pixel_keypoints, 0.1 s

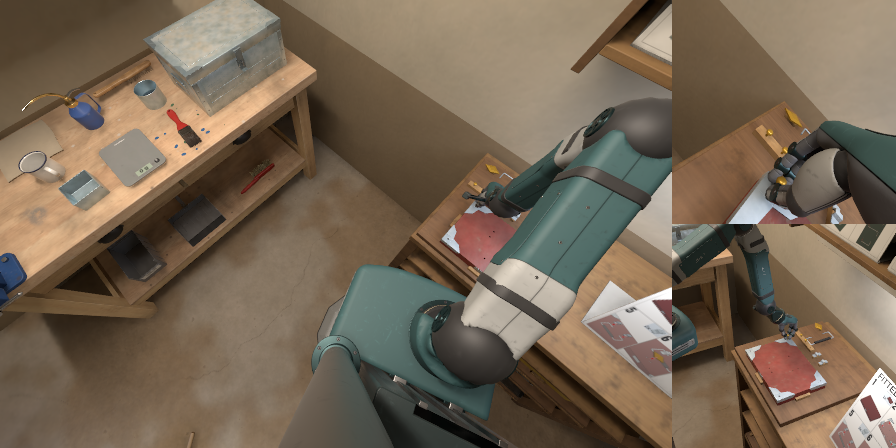R 493 -72 924, 0 36 93, 59 -75 29, 0, tips 16 39 124, 24 56 125, 7 53 125. Camera 907, 0 -36 -93

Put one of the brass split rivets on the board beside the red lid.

R661442500639473499644462502t499494500i500506500m500506500
